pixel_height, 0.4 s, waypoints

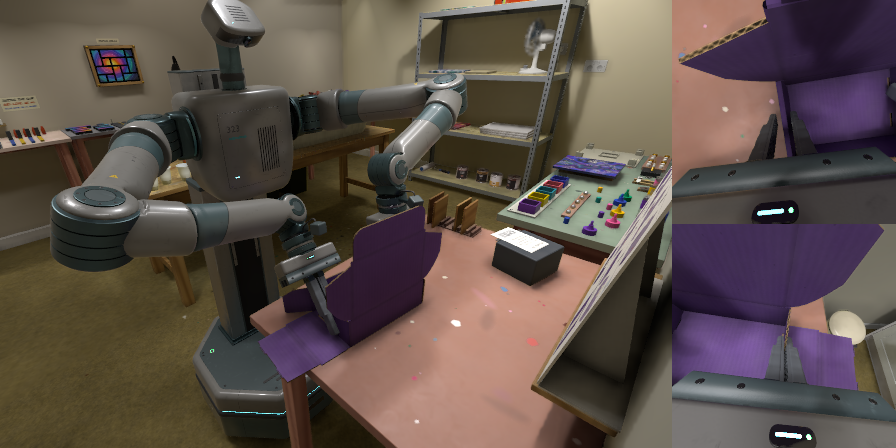R -16 505 529, 39 77 -50, -79 0 -61, 2. L 143 485 674, 14 97 -17, -81 1 -59, 25. Base. Camera 524, -1 45 89, 100 3 0

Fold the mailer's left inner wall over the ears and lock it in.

R335334001502500502498 L401267063488531466502 B500500500
